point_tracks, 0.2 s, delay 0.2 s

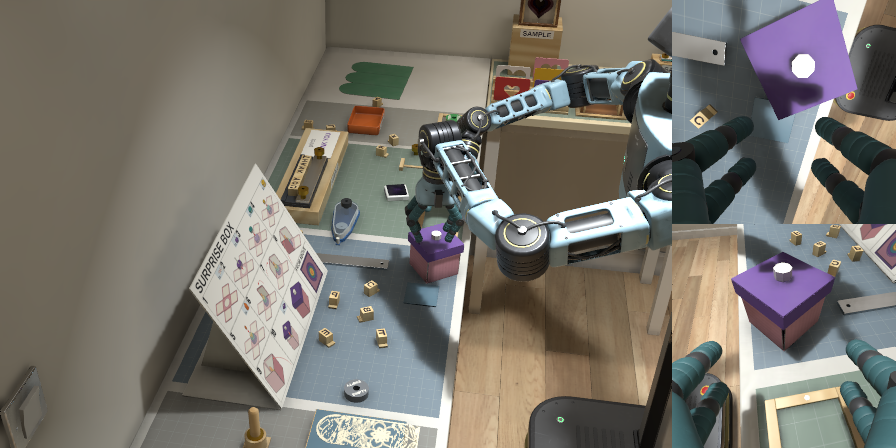R 262 -37 2022, -29 91 -30, -94 -20 29, 92, tips 18 -54 131, 19 54 131, -19 54 132, -19 -54 132. L 202 15 1844, 0 82 57, 100 -1 1, 45, tips 18 31 131, 19 -30 131, -19 -30 131, -19 30 131. Base. Camera 1208, 0 -82 -57
0: (462.3, 160.5, 2.059)
1: (473.4, 211.7, 2.006)
2: (425.8, 202.2, 2.038)
3: (0.018, -0.054, 0.131)
4: (0.019, 0.054, 0.131)
5: (-0.019, 0.054, 0.132)
6: (-0.019, -0.054, 0.132)
10: (435.7, 181.7, 1.775)
11: (447.5, 230.2, 1.845)
12: (416.4, 230.4, 1.844)
13: (0.018, 0.031, 0.131)
14: (0.019, -0.030, 0.131)
15: (-0.019, -0.030, 0.131)
16: (-0.019, 0.030, 0.131)
base: (0.000, 0.000, 0.000)

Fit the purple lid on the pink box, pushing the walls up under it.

0: (462.3, 160.6, 2.058)
1: (473.4, 211.9, 2.005)
2: (425.9, 202.4, 2.038)
3: (0.019, -0.054, 0.131)
5: (-0.019, 0.054, 0.131)
6: (-0.019, -0.054, 0.131)
10: (427.1, 188.2, 1.709)
11: (439.9, 238.2, 1.779)
12: (407.7, 238.6, 1.778)
14: (0.019, -0.031, 0.131)
16: (-0.019, 0.031, 0.131)
